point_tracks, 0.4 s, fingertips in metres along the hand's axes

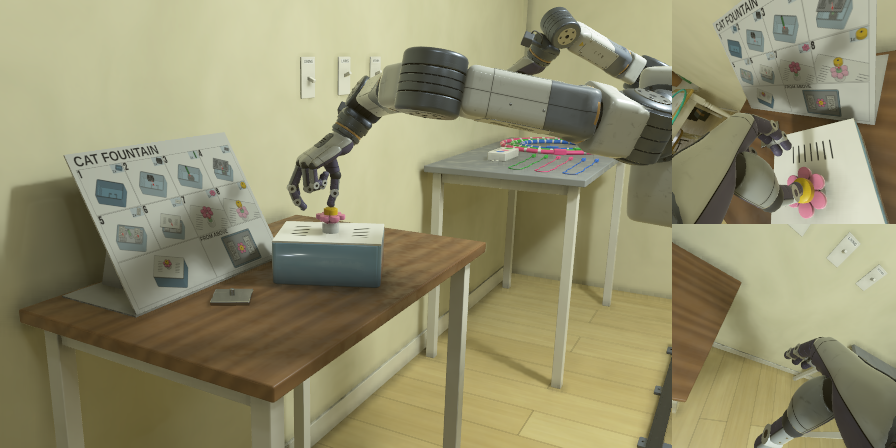R 418 -266 1638, 0 97 24, -68 -18 71, 96, tips 15 -12 123, 21 106 124, 4 106 125, -13 107 122, -28 104 102. L -38 -45 1344, 1 97 25, 96 -8 28, 42, tips 15 -18 125, 24 -76 125, 6 -76 125, -10 -40 66, -22 -39 59. Base. Camera 434, 0 -97 -24
0: (512.7, 60.7, 1.609)
1: (530.8, 113.8, 1.597)
2: (489.0, 110.7, 1.679)
3 thumb: (0.015, -0.012, 0.123)
4 index: (0.021, 0.106, 0.124)
5 middle: (0.004, 0.106, 0.125)
6 ring: (-0.013, 0.107, 0.122)
7 little: (-0.028, 0.104, 0.102)
10: (314.4, 139.4, 1.314)
11: (330.8, 199.2, 1.353)
12: (300.2, 201.5, 1.336)
13 thumb: (0.015, -0.018, 0.125)
14 index: (0.024, -0.076, 0.125)
15 middle: (0.006, -0.076, 0.125)
16 ring: (-0.010, -0.040, 0.066)
17 little: (-0.022, -0.039, 0.059)
base: (0.000, 0.000, 0.000)

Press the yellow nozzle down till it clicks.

0: (512.3, 60.5, 1.609)
1: (530.5, 113.5, 1.597)
2: (488.6, 110.5, 1.679)
10: (315.1, 136.7, 1.314)
11: (331.2, 196.9, 1.352)
12: (299.6, 198.8, 1.334)
13 thumb: (0.015, -0.017, 0.124)
14 index: (0.024, -0.075, 0.125)
17 little: (-0.021, -0.039, 0.059)
